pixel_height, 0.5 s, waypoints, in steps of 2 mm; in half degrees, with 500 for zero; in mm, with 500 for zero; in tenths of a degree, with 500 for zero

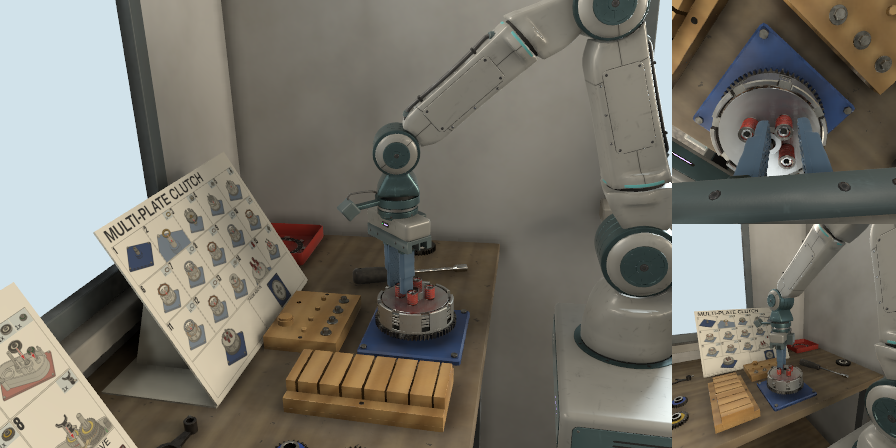R 77 486 1005, 0 100 0, -50 0 86, 25. Base. Camera 1402, -2 35 94, 100 6 0

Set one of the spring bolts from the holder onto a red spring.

R391269467500512500493 B500500500
